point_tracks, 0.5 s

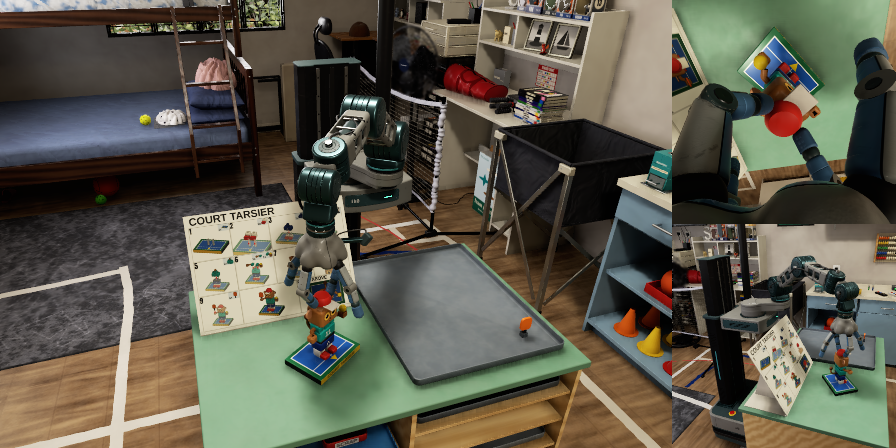R -31 157 1098, 0 89 46, -60 37 -71, 37, tips 0 -28 157, 98 0 156, 0 28 156, -97 0 156. Base. Camera 839, 0 -88 -47
0: (320.0, 247.1, 1.043)
1: (328.9, 288.4, 1.119)
2: (312.7, 300.4, 1.078)
3: (0.000, -0.028, 0.157)
4: (0.098, 0.000, 0.156)
5: (0.000, 0.028, 0.156)
6: (-0.097, 0.000, 0.156)
base: (0.000, 0.000, 0.000)

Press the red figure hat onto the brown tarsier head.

0: (320.1, 252.2, 1.048)
1: (326.8, 294.5, 1.118)
2: (315.0, 303.5, 1.088)
3: (0.000, -0.022, 0.154)
5: (0.000, 0.018, 0.152)
